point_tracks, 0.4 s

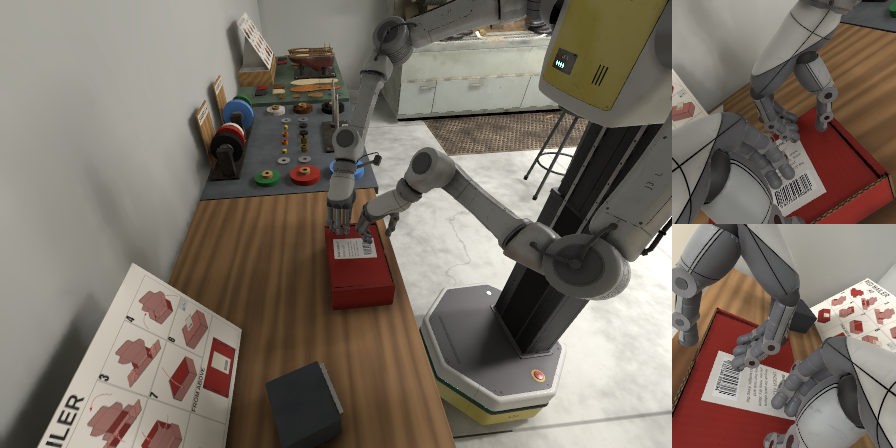R 28 6 921, 5 84 55, -28 54 -80, 24, tips 15 31 134, 25 70 135, 7 72 136, -12 71 132. L 113 22 872, 5 72 69, 99 -10 3, 36, tips 14 -24 134, 25 -77 135, 7 -77 135, -11 -77 132. Base. Camera 715, -2 -76 -65
0: (343.3, 187.1, 0.855)
1: (346.8, 221.0, 0.938)
2: (342.8, 229.4, 0.903)
3: (0.015, 0.031, 0.134)
4: (0.025, 0.070, 0.135)
5: (0.007, 0.072, 0.136)
6: (-0.012, 0.071, 0.132)
10: (379.0, 196.3, 0.790)
11: (387.4, 230.3, 0.873)
12: (366.6, 232.3, 0.872)
13: (0.014, -0.024, 0.134)
14: (0.025, -0.077, 0.135)
15: (0.007, -0.077, 0.135)
16: (-0.011, -0.077, 0.132)
base: (0.000, 0.000, 0.000)

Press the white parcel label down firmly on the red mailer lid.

0: (348.4, 179.3, 0.917)
1: (345.0, 217.6, 0.975)
2: (342.4, 221.8, 0.934)
5: (0.007, 0.072, 0.135)
6: (-0.012, 0.072, 0.132)
10: (360.8, 201.2, 0.791)
11: (377.0, 231.8, 0.874)
12: (356.5, 236.1, 0.877)
13: (0.014, -0.025, 0.134)
15: (0.007, -0.076, 0.135)
16: (-0.011, -0.078, 0.132)
